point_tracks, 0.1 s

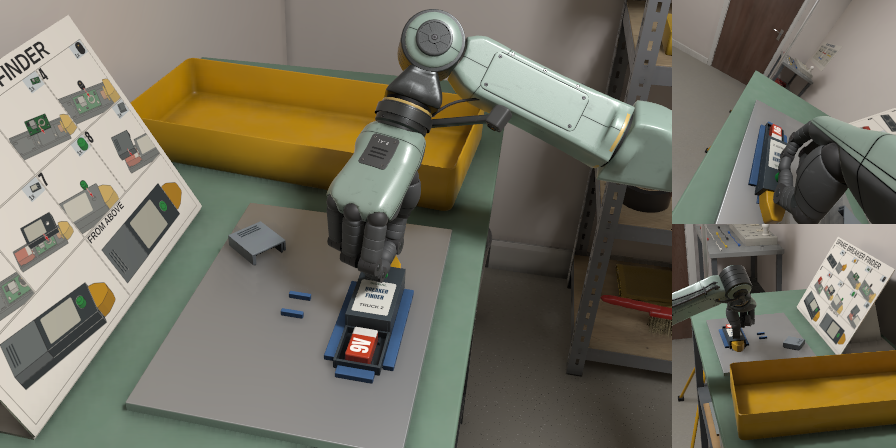R 48 54 904, -4 87 50, -54 40 -74, 0, tips 22 49 127, 28 61 129, 8 52 83, -13 48 73. Camera 600, 0 -83 -56
0: (383.6, 176.9, 0.844)
1: (380.8, 266.6, 0.911)
2: (372.0, 274.4, 0.897)
3: (0.022, 0.049, 0.127)
4: (0.028, 0.061, 0.129)
5: (0.008, 0.052, 0.083)
6: (-0.013, 0.048, 0.073)

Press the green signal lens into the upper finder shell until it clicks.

0: (384.3, 163.5, 0.835)
1: (385.9, 251.0, 0.911)
2: (366.9, 267.3, 0.879)
3: (0.018, 0.024, 0.138)
4: (0.022, 0.091, 0.139)
5: (0.008, 0.052, 0.089)
6: (-0.013, 0.048, 0.079)
